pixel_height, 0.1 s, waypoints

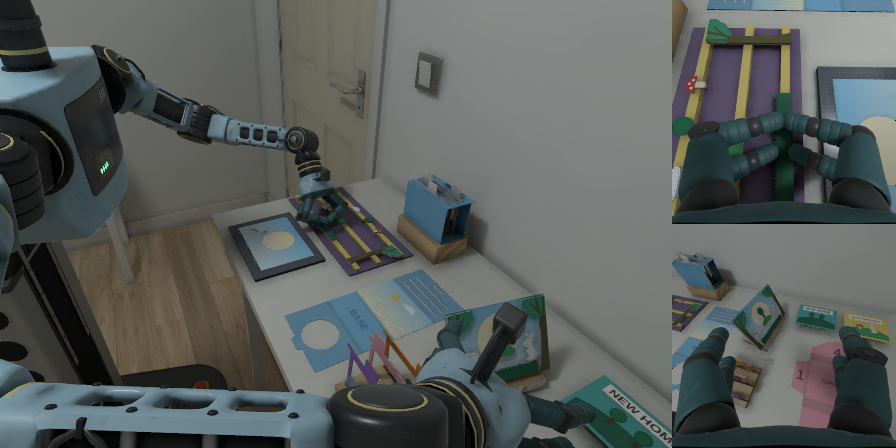R 171 342 241, 63 51 59, 68 0 -73, 112, tips 19 -66 131, 19 66 131, -19 66 131, -19 -66 131. L -8 553 812, 30 76 -58, -89 0 -46, 0, tips 19 6 109, 19 -7 109, -19 -13 110, -19 13 109. Base. Camera 565, 1 56 83, 100 -3 0

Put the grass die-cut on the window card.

R501381223r500500500 L326223023500501500500t500499499i500502498m500505498r500495498 B500500500
